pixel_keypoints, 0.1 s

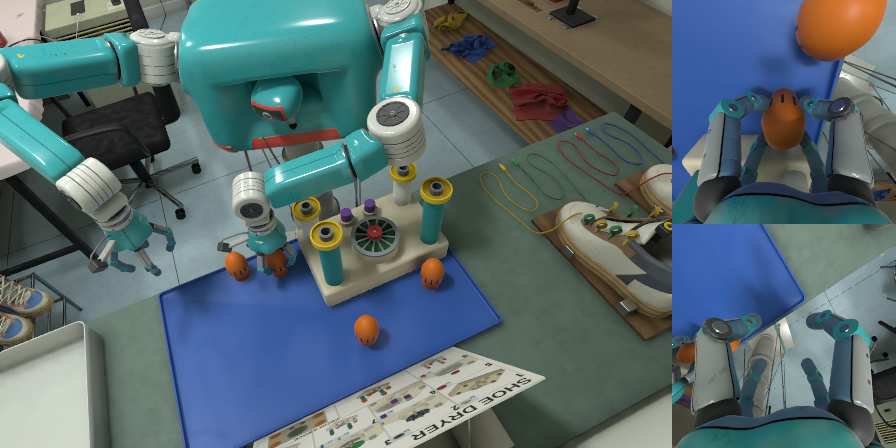R -376 67 832, 10 60 79, -54 -64 55, 66, tips 0 -40 123, 40 0 123, 0 40 123, -39 0 123. L -136 77 928, 9 60 79, -94 -22 28, 46, tips 0 30 123, 30 0 123, 0 -29 123, -29 0 123. Base. Camera 1631, -9 -60 -80

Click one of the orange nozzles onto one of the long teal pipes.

R284494500322572498308526502t500500500i500500500m500500500r500500500 L424492477427537477446545482t500480491i470500484m500529485r527500486 B500500500
